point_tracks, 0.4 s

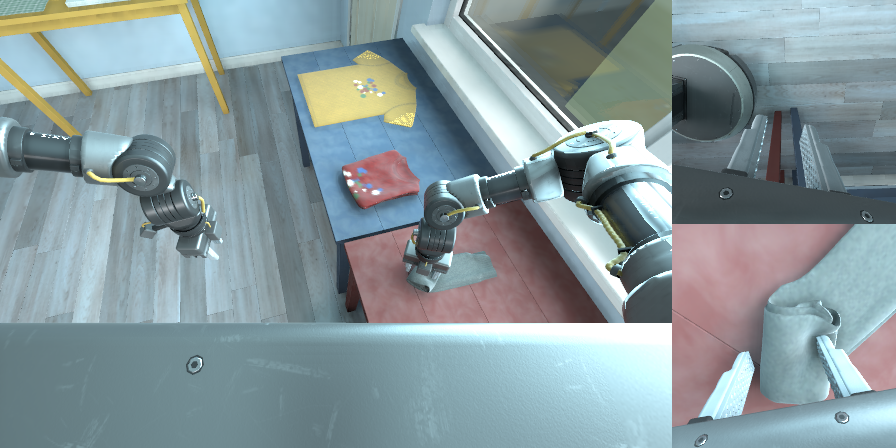R 242 132 777, 12 52 85, 93 25 -28, 62. L -301 60 683, 0 48 88, 0 -88 48, 34. Base. Head 0 61. Camera 1551, 0 -48 -88
0: (427.6, 251.4, 0.675)
1: (406.0, 265.3, 0.789)
2: (435.2, 274.1, 0.766)
10: (192.0, 224.3, 0.577)
11: (216.2, 237.4, 0.696)
12: (211.6, 257.2, 0.670)
base: (0.000, 0.000, 0.000)
head: (0.001, 1.071)

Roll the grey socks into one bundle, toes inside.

0: (426.2, 253.5, 0.685)
1: (411.9, 268.9, 0.793)
2: (426.7, 273.3, 0.781)
10: (191.9, 224.4, 0.577)
11: (216.2, 237.5, 0.695)
12: (211.6, 257.3, 0.670)
head: (-0.001, 1.071)
